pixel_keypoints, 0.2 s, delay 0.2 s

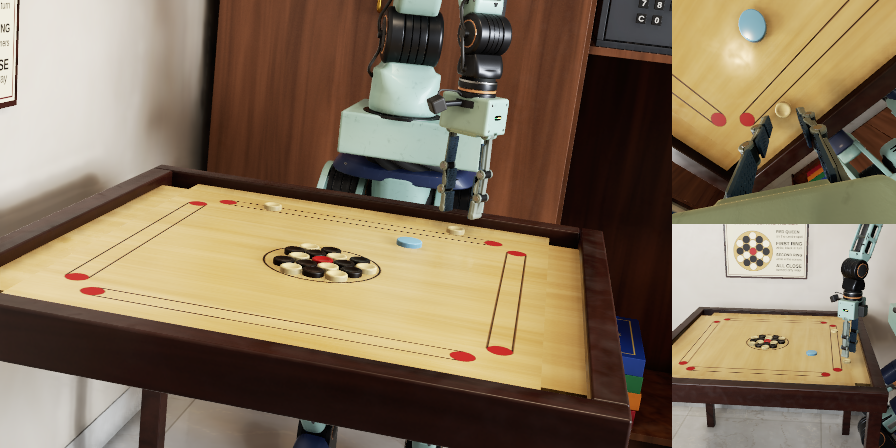R 211 -37 1740, -10 96 25, -74 -24 63, 46. Base. Camera 428, 11 -96 -25

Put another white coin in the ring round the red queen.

R632383504 B500500500
